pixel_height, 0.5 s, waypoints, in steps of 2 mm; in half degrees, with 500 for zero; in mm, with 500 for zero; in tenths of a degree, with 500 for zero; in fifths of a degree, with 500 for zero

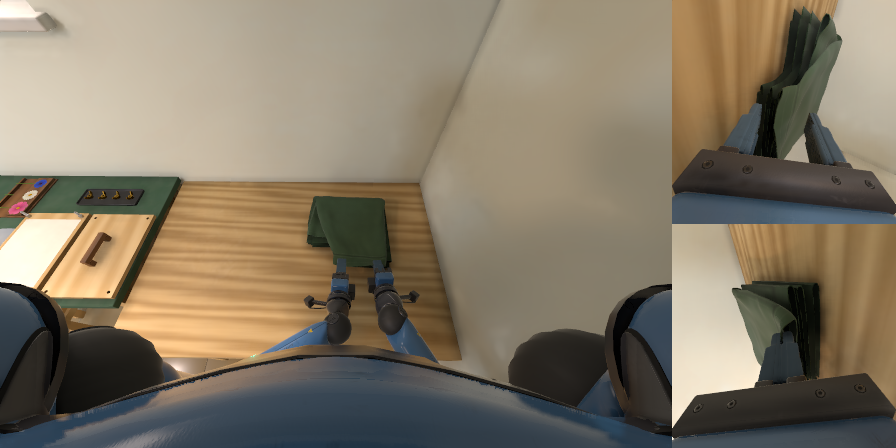R 140 748 314, -2 48 88, 1 88 -48, 2. L 18 744 295, 7 47 88, 4 -88 47, 56. Base. Head 0 57. Camera 1641, 0 84 54, 100 0 0

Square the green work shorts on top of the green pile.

R378263456500500500498 L340269449
